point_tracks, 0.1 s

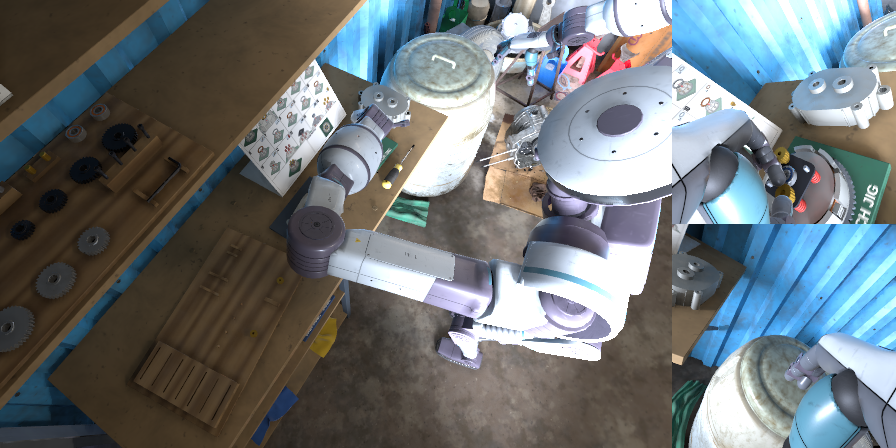R 613 -531 1368, 6 43 90, -68 -64 35, 119, tips 21 -14 152, 30 130 154, 6 130 155. L 95 -281 1336, 3 44 90, 31 85 -43, 3, tips 24 -40 133, 27 -74 135, 9 -54 86. Base. Camera 1185, -5 -43 -90
0: (525.4, 39.9, 1.260)
1: (529.5, 79.7, 1.343)
2: (495.7, 59.4, 1.392)
3: (0.021, -0.014, 0.152)
4: (0.030, 0.130, 0.154)
5: (0.006, 0.130, 0.155)
10: (364.3, 115.4, 1.229)
11: (364.3, 142.3, 1.331)
12: (361.9, 137.1, 1.341)
13: (0.024, -0.040, 0.133)
14: (0.027, -0.074, 0.135)
15: (0.009, -0.054, 0.086)
base: (0.000, 0.000, 0.000)

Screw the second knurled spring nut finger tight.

0: (525.4, 39.9, 1.260)
1: (529.5, 79.7, 1.344)
2: (495.8, 59.4, 1.393)
10: (363.7, 115.6, 1.230)
11: (363.5, 142.1, 1.333)
12: (363.0, 137.3, 1.342)
13: (0.024, -0.043, 0.132)
14: (0.027, -0.071, 0.134)
15: (0.009, -0.054, 0.087)
